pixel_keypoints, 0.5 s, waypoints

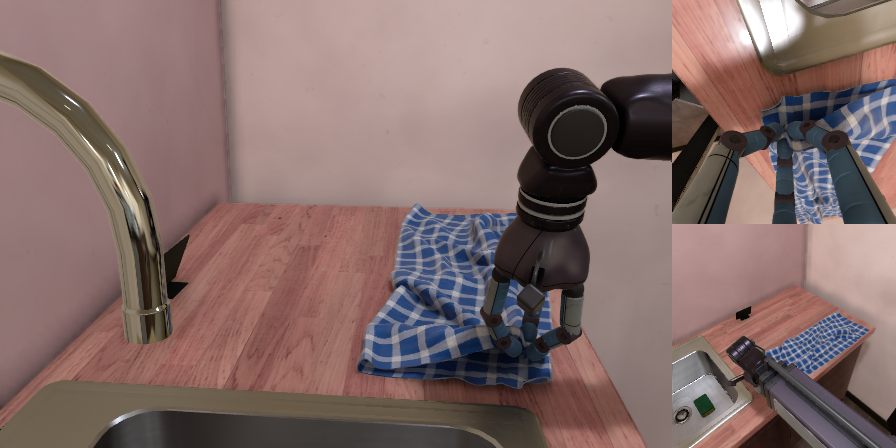R 199 123 674, 1 87 49, -61 -38 69, 5, tips 0 -10 147, 11 7 147, -8 6 146. Camera 369, -1 -95 -30

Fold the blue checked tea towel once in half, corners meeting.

R705542505697693508681679502t500509496i489494494m509493495
